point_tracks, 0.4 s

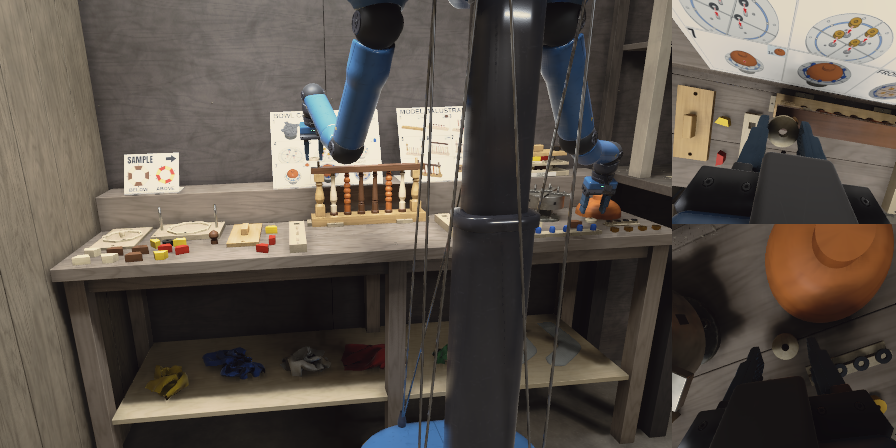R 925 -54 1669, 6 83 56, 100 -1 -9, 57. L -79 -244 1662, -1 83 56, 99 -5 9, 38. Base. Camera 478, -3 -96 -27
0: (600.2, 178.8, 1.602)
1: (580.3, 208.2, 1.672)
2: (602.6, 208.0, 1.665)
10: (312.3, 123.4, 1.595)
11: (321.0, 154.8, 1.665)
12: (304.9, 155.4, 1.660)
base: (0.000, 0.000, 0.000)

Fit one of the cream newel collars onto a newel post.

0: (600.2, 178.8, 1.602)
1: (580.3, 208.2, 1.672)
2: (602.5, 208.0, 1.665)
10: (316.4, 122.7, 1.606)
11: (323.5, 154.0, 1.675)
12: (310.2, 154.5, 1.671)
